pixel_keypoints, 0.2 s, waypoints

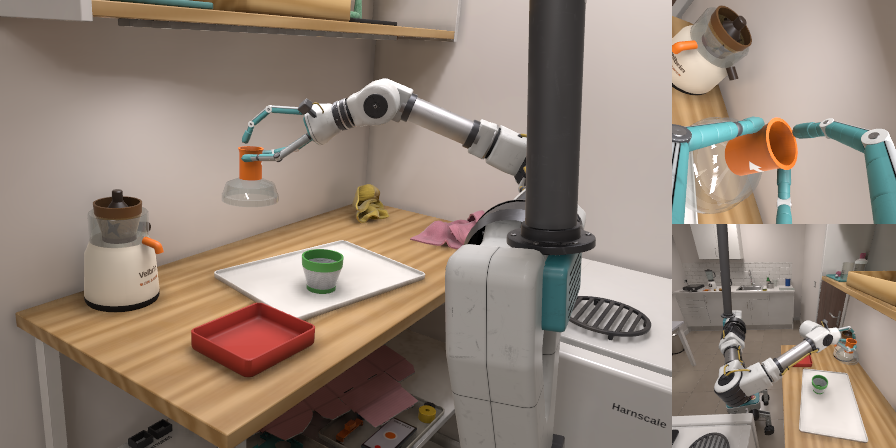R -182 -159 1274, -91 26 32, 5 -70 71, 41, tips 0 -31 199, 14 9 196, -29 16 199. Base. Camera 533, 6 -95 -30

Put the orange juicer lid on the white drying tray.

R486383523435418535440398526t501510498i500500500m510488497 B500500500
